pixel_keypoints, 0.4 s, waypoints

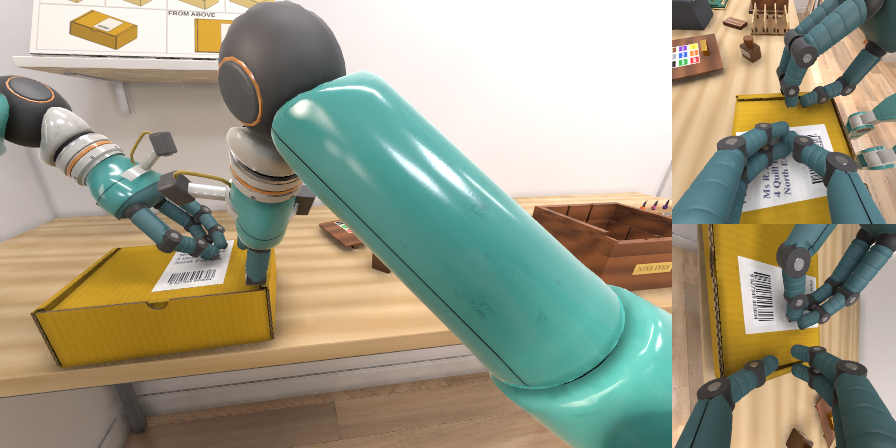R -105 36 348, -32 52 79, -15 -86 50, 13, tips 0 -15 144, 12 15 146, -12 16 147. L -167 30 365, 71 64 28, 4 36 -93, 0, tips 0 7 145, 12 -3 146, -12 1 142. Base. Head -10 22. Camera 1057, 0 -93 -37

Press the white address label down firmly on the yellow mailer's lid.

R428473526419587495418523536t500472506i500499500m500500500 L307436595379526592384517588t500497499i500501499m500493504 B501500500
